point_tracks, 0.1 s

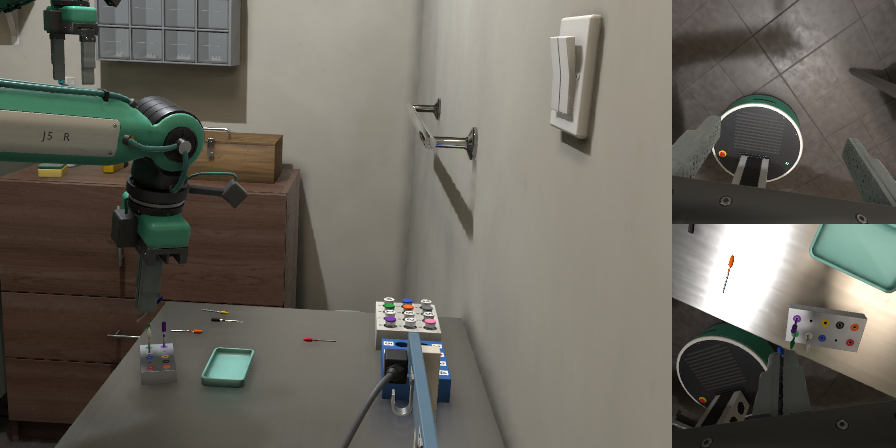R -229 92 929, -18 92 34, 50 39 -78, 1. L -478 -270 1403, -5 97 23, 68 20 -71, 110. Camera 392, 4 -97 -23
0: (154.8, 206.5, 0.887)
1: (142.3, 295.1, 0.937)
2: (147.6, 303.2, 0.920)
10: (70.0, 6.2, 1.375)
11: (88.2, 77.1, 1.357)
12: (57.0, 72.3, 1.449)

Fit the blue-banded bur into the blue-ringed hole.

0: (114.0, 214.8, 0.848)
1: (131.6, 300.7, 0.914)
2: (138.4, 308.2, 0.899)
10: (69.6, 6.1, 1.374)
11: (88.0, 77.0, 1.356)
12: (56.9, 72.3, 1.448)
